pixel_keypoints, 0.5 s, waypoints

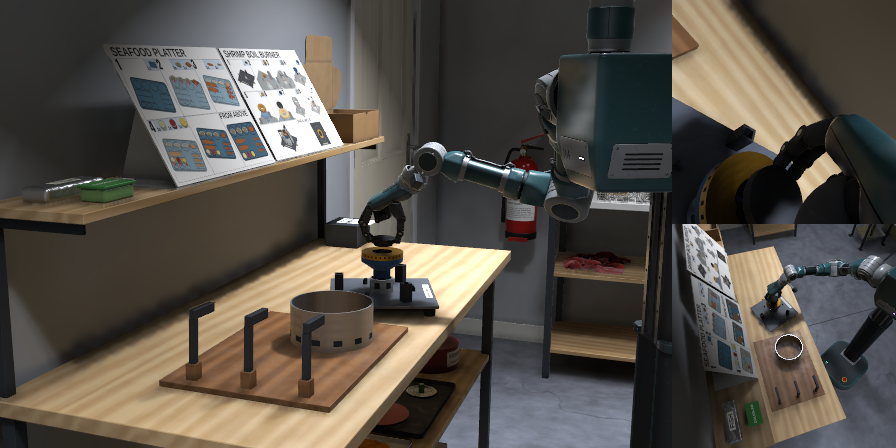R 112 31 2003, 0 95 33, -98 -8 21, 51, tips 16 12 124, 24 78 125, 6 78 125, -10 43 56, -22 42 51. Base. Camera 1390, 0 -98 -19

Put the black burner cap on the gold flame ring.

R546457502556531503533527501t500517498i499491499m500492498r500499501l501499501 B500500500
